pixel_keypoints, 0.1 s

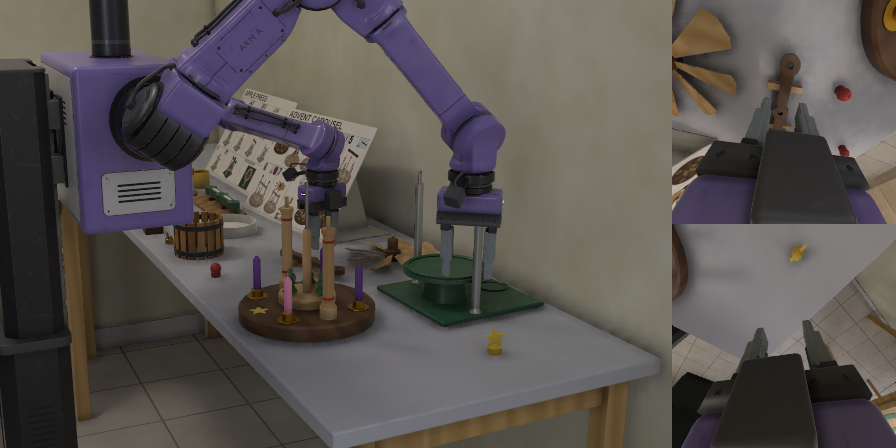R 202 68 1380, 0 97 26, 97 6 -22, 52. L -29 36 1882, 0 97 26, -76 17 -63, 36. Base. Camera 591, 0 -97 -26

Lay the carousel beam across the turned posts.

R633451500 L485447501474534500497526502 B500500500
